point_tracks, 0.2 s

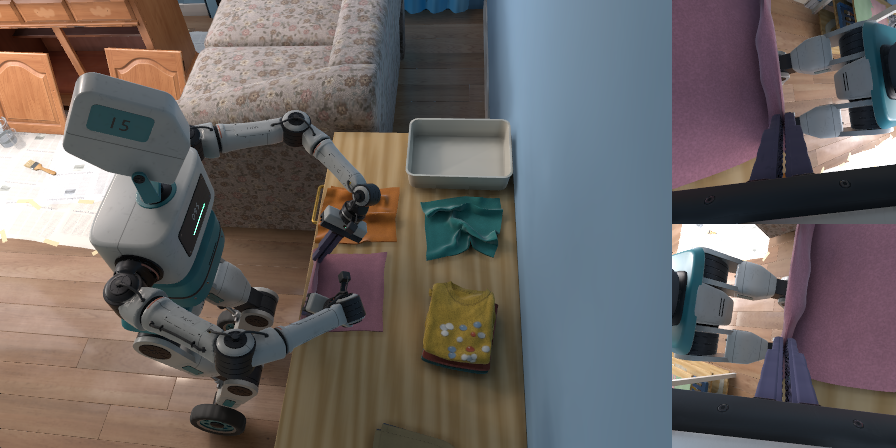R -77 244 1649, -43 16 89, 85 40 34, 4. L -52 96 1755, -53 68 52, -85 -40 -34, 5. Base. Camera 1493, -11 -60 -79
0: (325.4, 309.6, 1.542)
1: (303.3, 309.4, 1.644)
2: (311.0, 312.5, 1.653)
10: (338.8, 228.2, 1.693)
11: (313.6, 254.0, 1.750)
12: (320.8, 257.1, 1.759)
base: (0.000, 0.000, 0.000)

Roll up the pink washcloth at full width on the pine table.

0: (327.9, 310.8, 1.544)
1: (304.2, 309.6, 1.644)
2: (311.8, 312.9, 1.653)
10: (341.0, 228.5, 1.696)
11: (314.4, 253.6, 1.750)
12: (321.6, 257.0, 1.760)
